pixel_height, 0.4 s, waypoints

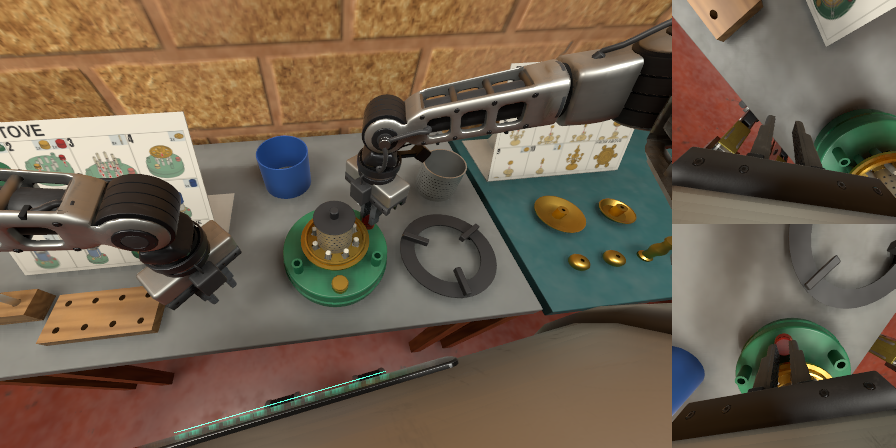R 69 423 314, 1 100 0, 61 -1 -79, 15. L -192 411 153, 0 100 1, 64 0 77, 26. Base. Head -14 55. Camera 523, 0 82 57, 100 0 0

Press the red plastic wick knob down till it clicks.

R368215097500499501523 L219287111 B500500500 E502500
